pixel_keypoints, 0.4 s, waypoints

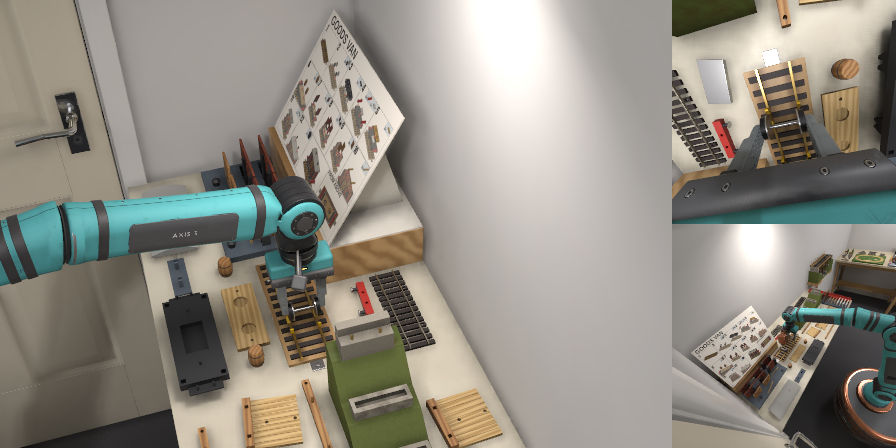R -60 142 1614, 4 75 66, -96 21 -19, 57. Base. Camera 1243, -4 -75 -66

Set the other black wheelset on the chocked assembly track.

R461544501484609501446623502
